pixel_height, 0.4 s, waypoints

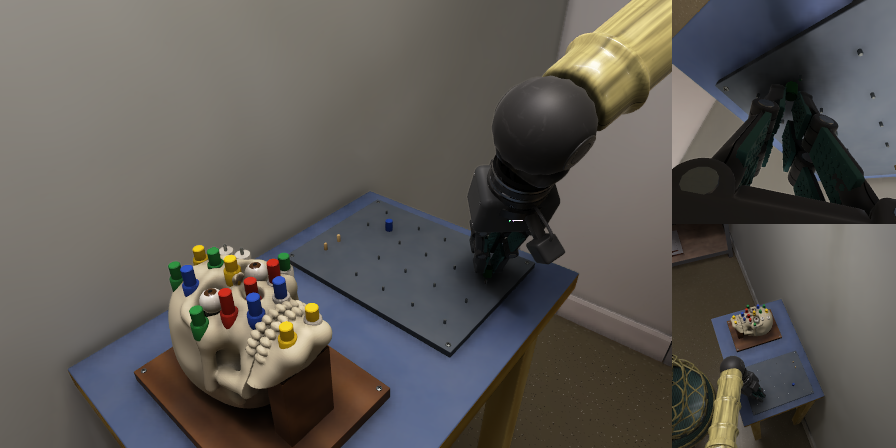R 181 377 510, 1 90 43, -100 0 2, 10. Camera 414, -3 54 84, 100 5 0

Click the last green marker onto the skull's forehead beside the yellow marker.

R401216116500500500490
